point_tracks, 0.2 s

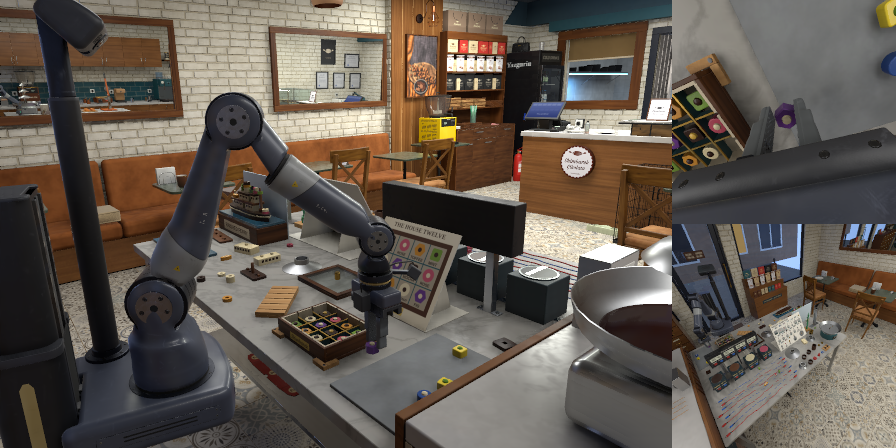R 84 239 984, 4 96 26, 53 20 -83, 25. Base. Camera 561, -3 -96 -26
0: (374.3, 284.1, 0.953)
1: (369.0, 333.4, 1.003)
2: (382.0, 342.2, 0.966)
base: (0.000, 0.000, 0.000)

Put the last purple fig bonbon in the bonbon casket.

0: (363.8, 274.1, 0.962)
1: (358.0, 324.0, 1.010)
2: (372.4, 331.3, 0.977)
